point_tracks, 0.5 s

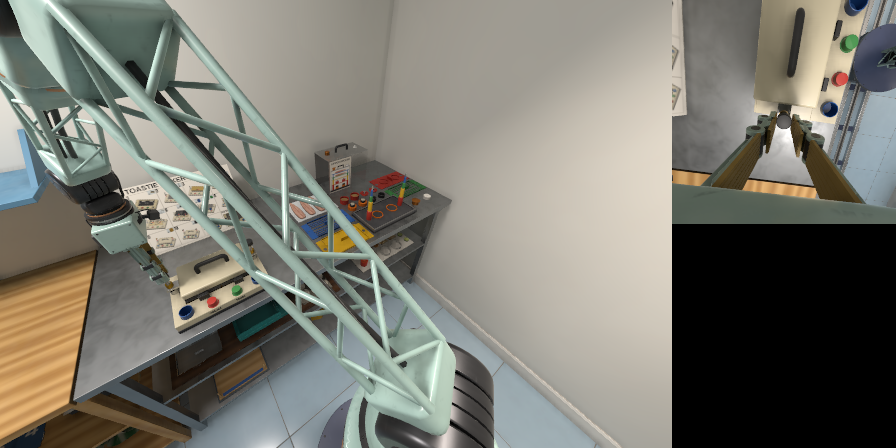R -571 160 726, 0 77 64, 58 52 -63, 29. Base. Camera 743, 0 -76 -64
0: (138.1, 246.5, 0.649)
1: (158.3, 267.5, 0.742)
2: (159.6, 277.5, 0.711)
base: (0.000, 0.000, 0.000)

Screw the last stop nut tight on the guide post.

0: (138.4, 246.4, 0.650)
1: (160.9, 267.6, 0.741)
2: (156.9, 277.0, 0.712)
